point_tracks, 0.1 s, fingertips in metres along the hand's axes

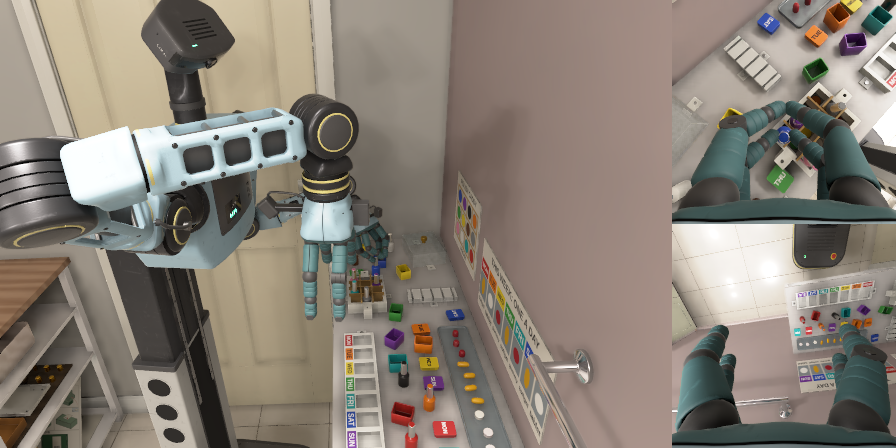R -5 79 658, 5 88 47, 14 -47 87, 112, tips 19 -66 131, 19 66 131, -19 66 131, -19 -66 131. L 122 90 1348, 45 89 1, -71 37 -60, 0, tips 18 8 131, 19 -5 130, -19 -13 131, -19 13 131. Base. Camera 831, -5 -88 -46
0: (325.9, 201.8, 0.602)
1: (323.3, 308.9, 0.601)
2: (337.7, 254.6, 0.716)
3 thumb: (0.019, -0.066, 0.131)
4 index: (0.019, 0.066, 0.131)
5 middle: (-0.019, 0.066, 0.131)
6 ring: (-0.019, -0.066, 0.131)
10: (358.9, 216.8, 1.347)
11: (375.4, 255.7, 1.342)
12: (380.0, 252.9, 1.354)
13 thumb: (0.018, 0.008, 0.131)
14 index: (0.019, -0.005, 0.130)
15 middle: (-0.019, -0.013, 0.131)
16 ring: (-0.019, 0.013, 0.131)
base: (0.000, 0.000, 0.000)

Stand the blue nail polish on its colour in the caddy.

0: (325.9, 201.8, 0.602)
1: (323.3, 309.0, 0.601)
2: (337.8, 254.6, 0.716)
10: (358.9, 218.4, 1.349)
11: (375.4, 257.2, 1.344)
12: (380.0, 254.4, 1.356)
13 thumb: (0.018, 0.006, 0.129)
14 index: (0.019, -0.001, 0.129)
15 middle: (-0.019, -0.006, 0.129)
16 ring: (-0.019, 0.006, 0.128)
